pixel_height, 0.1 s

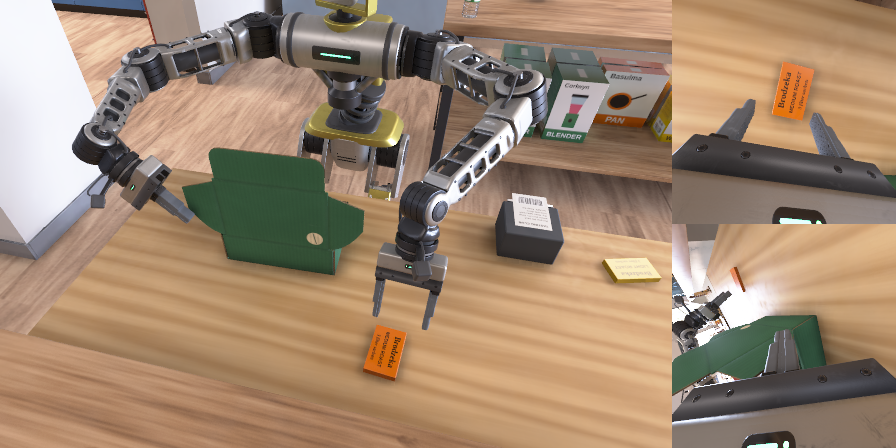R -298 573 636, 72 65 -24, -62 76 20, 0. L 116 635 443, -12 93 -36, -95 0 31, 77. Base. Camera 711, 0 68 73, 100 0 0

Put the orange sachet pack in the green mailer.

R185215138500500500500 L389330063497501501500 B500500500
